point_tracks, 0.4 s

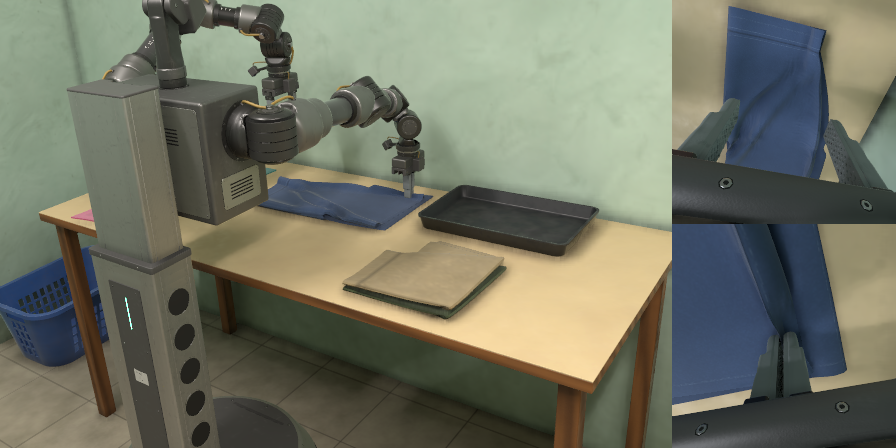R 214 -91 2142, 6 92 39, 59 -35 73, 2. L -154 -315 2141, 7 92 40, 59 -36 73, 80. Base. Camera 797, -6 -92 -39
0: (407.2, 153.0, 2.095)
1: (406.0, 193.3, 2.133)
2: (409.9, 190.9, 2.150)
10: (278.5, 74.8, 2.093)
11: (293.2, 111.3, 2.177)
12: (271.3, 119.9, 2.105)
base: (0.000, 0.000, 0.000)

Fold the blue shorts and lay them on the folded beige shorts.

0: (407.3, 152.3, 2.094)
1: (405.9, 192.7, 2.132)
2: (410.1, 190.2, 2.150)
10: (278.5, 74.8, 2.093)
11: (293.2, 111.3, 2.177)
12: (271.3, 119.8, 2.105)
